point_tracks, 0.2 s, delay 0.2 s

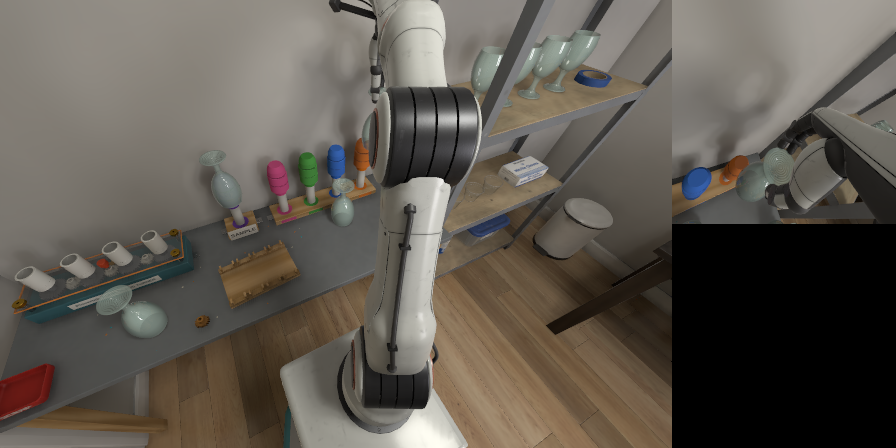R 130 -392 749, 0 64 77, 41 -70 59, 68, tips 21 22 177, 34 110 178, 9 112 178, -14 61 79, -31 59 72. Base. Camera 763, 0 -65 -76
0: (386.1, 38.8, 0.657)
1: (375.0, 94.1, 0.723)
2: (384.4, 82.2, 0.775)
3: (0.021, 0.022, 0.177)
4: (0.034, 0.110, 0.178)
5: (0.009, 0.112, 0.178)
6: (-0.014, 0.061, 0.079)
7: (-0.031, 0.059, 0.072)
base: (0.000, 0.000, 0.000)

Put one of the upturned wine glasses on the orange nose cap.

0: (373.9, 29.0, 0.687)
1: (363.8, 81.7, 0.760)
2: (375.1, 73.2, 0.799)
3: (0.022, 0.046, 0.173)
4: (0.033, 0.098, 0.177)
5: (0.009, 0.100, 0.175)
6: (-0.014, 0.062, 0.079)
